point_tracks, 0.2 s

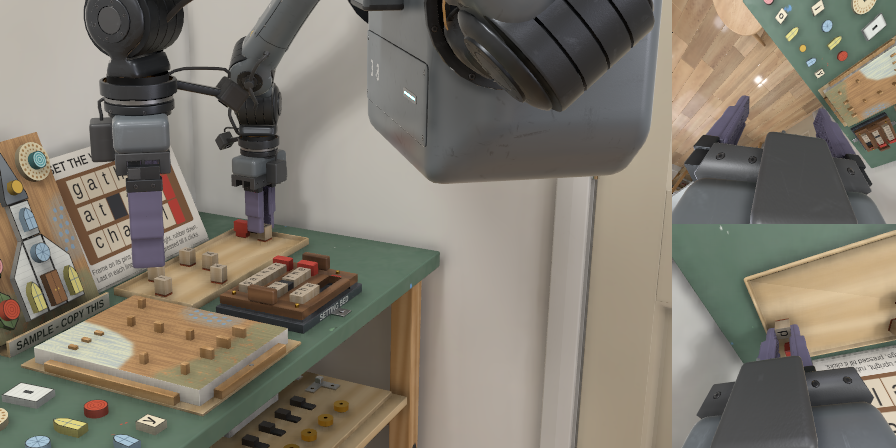R -129 -2 1815, 0 95 30, -53 26 -81, 19. L -180 12 1008, 0 95 31, -19 -30 94, 94. Base. Camera 587, 0 -95 -31
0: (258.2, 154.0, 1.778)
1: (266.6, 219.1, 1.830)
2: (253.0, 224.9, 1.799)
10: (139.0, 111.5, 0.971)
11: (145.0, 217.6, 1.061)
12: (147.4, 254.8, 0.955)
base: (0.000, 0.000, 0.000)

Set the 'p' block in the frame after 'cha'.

0: (258.2, 152.0, 1.777)
1: (263.3, 218.5, 1.822)
2: (256.3, 221.5, 1.805)
